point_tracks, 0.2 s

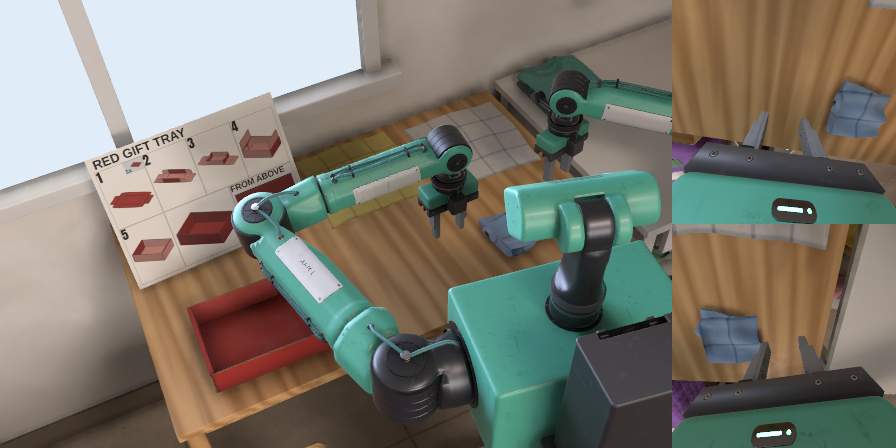R 478 -114 1675, 9 69 72, 80 -48 36, 42. L 229 5 1584, 10 69 72, 91 -36 22, 45. Base. Camera 2040, -9 -68 -72
0: (562.6, 127.2, 1.588)
1: (545.6, 176.7, 1.664)
2: (565.6, 163.8, 1.686)
10: (447.3, 182.9, 1.498)
11: (460.7, 219.7, 1.592)
12: (432.9, 231.1, 1.577)
base: (0.000, 0.000, 0.000)

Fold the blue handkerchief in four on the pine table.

0: (571.3, 119.5, 1.602)
1: (554.9, 169.6, 1.676)
2: (572.9, 155.9, 1.701)
10: (463.5, 178.0, 1.508)
11: (475.6, 214.6, 1.602)
12: (448.0, 225.8, 1.588)
